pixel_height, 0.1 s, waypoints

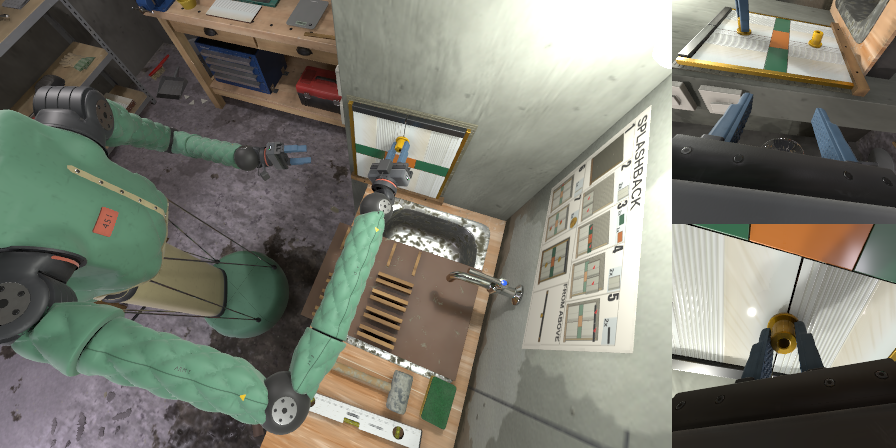R 110 735 522, 38 0 93, -83 45 34, 26. L -195 855 600, 100 0 0, 0 100 8, 70. Base. Camera 1053, -10 93 37, 99 10 0

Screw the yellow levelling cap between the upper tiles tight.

R399146318521500551490 L305154197500499499500 B500500500
